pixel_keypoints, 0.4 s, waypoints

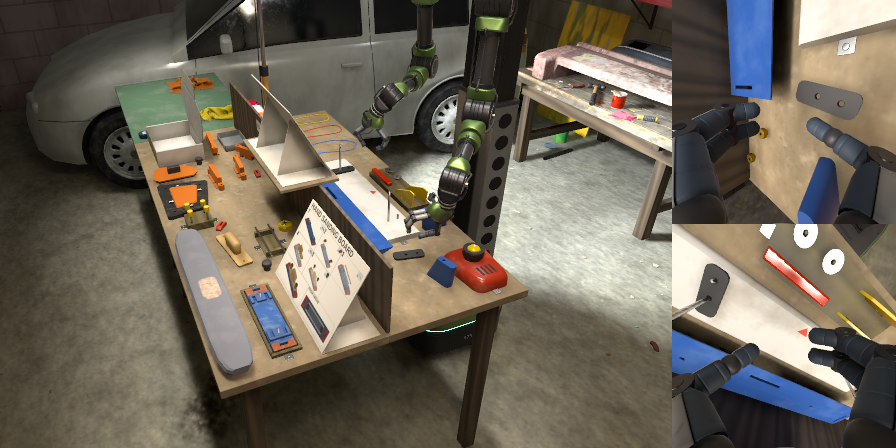R 142 -305 2315, -3 89 46, 91 22 -36, 48, tips 0 -33 130, 12 32 131, -12 32 131. L 258 31 1915, -69 61 40, 70 42 57, 47, tips 0 32 133, 12 -32 134, -12 -33 136. Base. Camera 1154, -1 -84 -54

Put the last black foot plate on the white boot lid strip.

R533324511523363516541368514t500500499i500500500m500500500 L594485491587527501568509519t500500498i500501499m500499499
